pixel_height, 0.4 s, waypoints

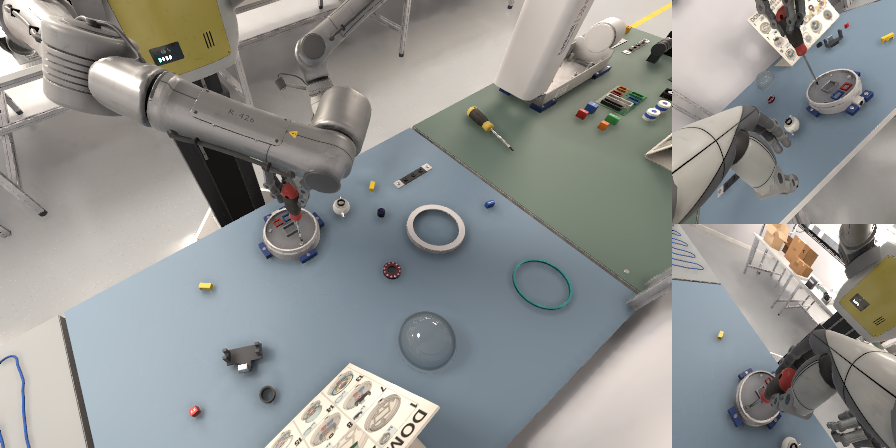R -110 506 433, -1 100 0, -88 -1 48, 26, tips 15 28 134, 25 69 135, 6 71 135, -11 65 132. L -48 612 676, 0 100 0, -40 0 92, 42, tips 14 -22 134, 26 -80 135, 7 -80 135, -11 -44 71. Base. Camera 705, -3 81 59, 100 4 0

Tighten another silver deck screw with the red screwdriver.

R290197200500521500485t494518496i498489497m500495498 L327152094500500500499t500500500i500500500m500500500r500500500 B500500500
